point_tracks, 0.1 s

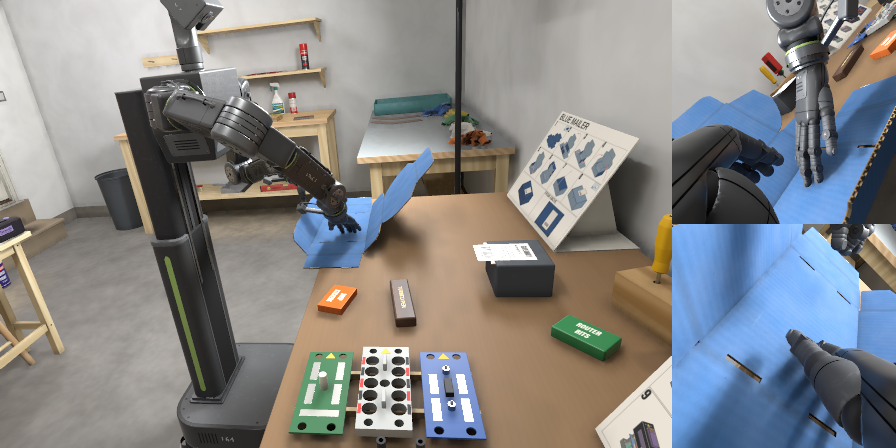R 9 61 1176, 8 96 26, 27 -27 92, 25, tips 47 87 63, 22 119 83, 2 130 84, -14 121 82, -33 104 70. L -61 -55 1296, 39 92 9, -65 21 73, 81, tips 14 15 101, 18 -89 104, 3 -89 106, -11 -90 102, -24 -88 86. Base. Camera 1360, -10 -92 -38
0: (334.7, 203.1, 1.145)
1: (336.1, 247.7, 1.156)
2: (340.4, 242.5, 1.197)
3: (0.047, 0.087, 0.063)
4: (0.022, 0.119, 0.083)
5: (0.002, 0.130, 0.084)
6: (-0.014, 0.121, 0.082)
7: (-0.033, 0.104, 0.070)
10: (299.5, 168.9, 1.286)
11: (305.3, 209.0, 1.333)
12: (325.4, 201.2, 1.259)
13: (0.014, 0.015, 0.101)
14: (0.018, -0.089, 0.104)
15: (0.003, -0.089, 0.106)
16: (-0.011, -0.090, 0.102)
17: (-0.024, -0.088, 0.086)
base: (0.000, 0.000, 0.000)

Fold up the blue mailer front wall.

0: (335.5, 206.4, 1.150)
1: (336.3, 250.4, 1.162)
2: (339.2, 247.4, 1.190)
4: (0.023, 0.119, 0.083)
5: (0.005, 0.102, 0.105)
6: (-0.014, 0.121, 0.081)
7: (-0.033, 0.105, 0.070)
10: (312.0, 167.2, 1.264)
11: (312.2, 205.9, 1.325)
12: (334.0, 204.1, 1.261)
13: (0.010, 0.003, 0.105)
